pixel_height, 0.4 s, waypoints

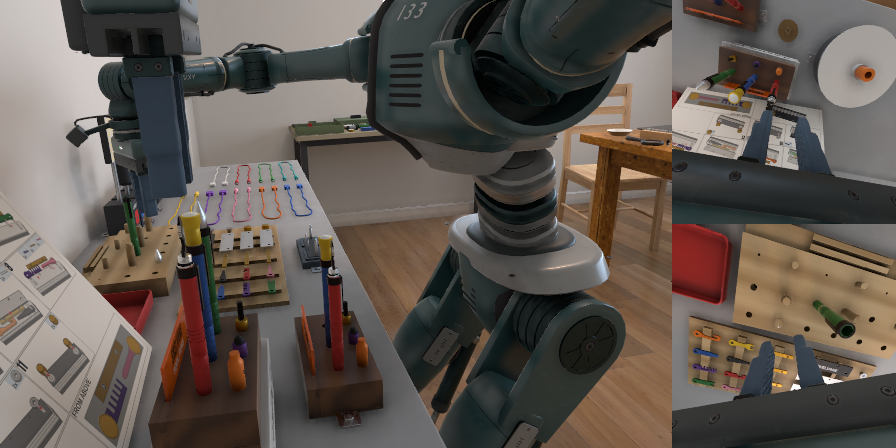R -336 220 832, 0 100 1, -64 -1 77, 24. L -112 63 328, -2 100 1, 16 2 -99, 27. Base. Camera 354, -1 30 95, 100 5 0

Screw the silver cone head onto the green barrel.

R153232088499414499500 L171171291 B500500500
